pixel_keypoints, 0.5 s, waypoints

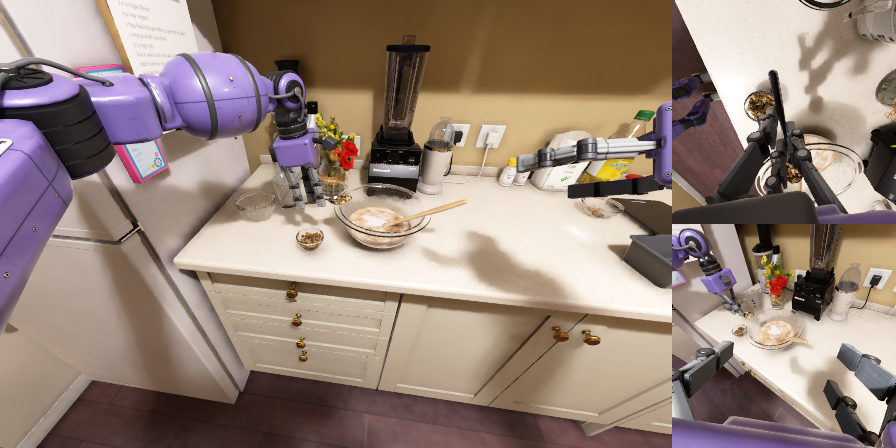R 304 -78 353, -43 0 90, 90 1 43, 128. L -65 -64 623, 16 79 60, 6 -61 79, 8. Camera 454, 0 -80 -60

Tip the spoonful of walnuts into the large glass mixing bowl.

R848384500 L498384477494442500493450513
